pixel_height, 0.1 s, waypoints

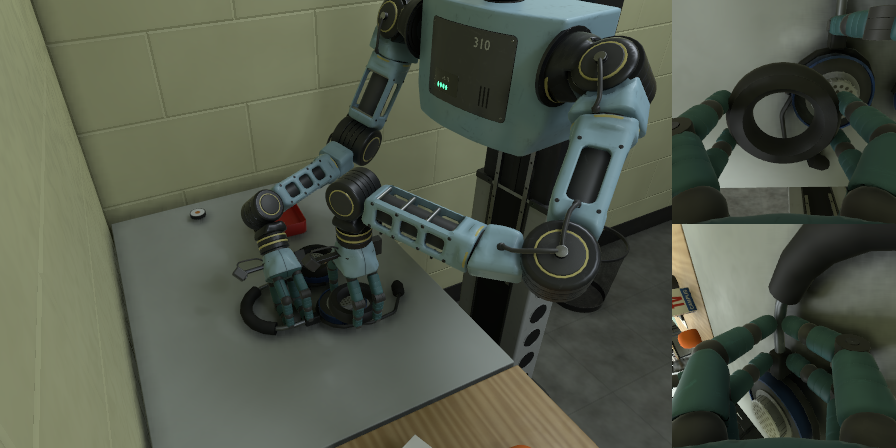R -95 687 699, 30 70 -65, -30 72 63, 3, tips 19 -13 131, 19 6 130, -19 9 129, -19 -18 131. L 14 623 676, 0 100 0, -41 -1 91, 81, tips 19 48 131, 19 -49 132, -19 -49 132, -19 48 132. Base. Camera 705, -2 56 83, 100 3 0

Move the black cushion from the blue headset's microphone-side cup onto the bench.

R297319012501500501498t500506498i500496498m500498500r500510497 L341331082499524500485t499491501i501514501m501515501r501486501 B500500500
